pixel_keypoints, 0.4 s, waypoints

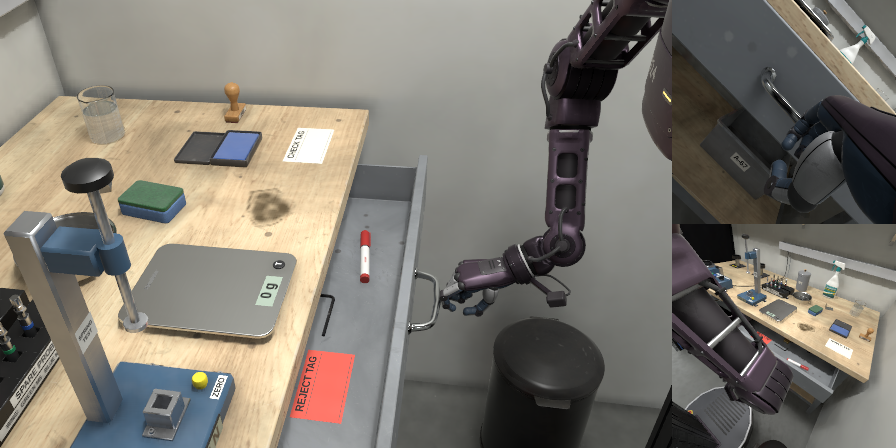R 199 145 1060, -34 74 58, -94 -26 -22, 6, tips 15 26 90, 15 52 91, 5 36 62, -9 34 55, -18 33 50. Camera 786, -4 -80 -60

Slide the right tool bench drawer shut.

R598556513569630514553619514t500499500i499504501m500500499r500500499l500500499
